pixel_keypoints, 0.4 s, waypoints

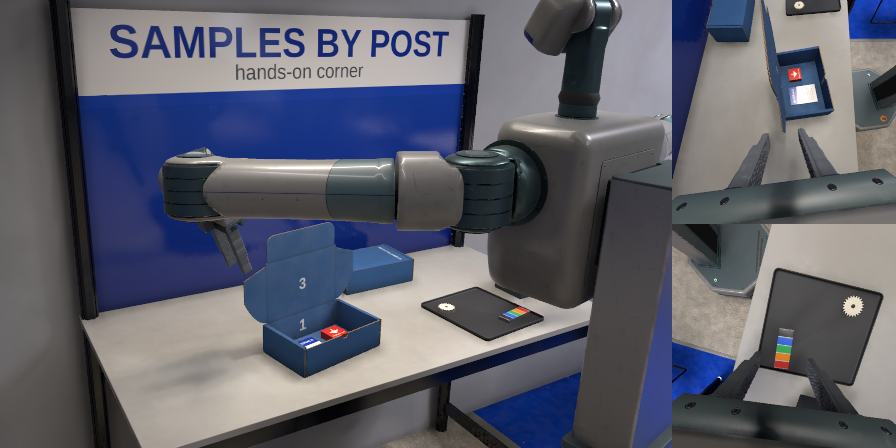R 506 165 1789, -4 95 30, -64 -26 72, 78. L -224 91 1475, 25 81 53, 67 26 -69, 50. Base. Camera 1589, 3 -95 -30

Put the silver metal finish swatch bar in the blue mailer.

R682556509691623511664607507 L384495500 B500500500
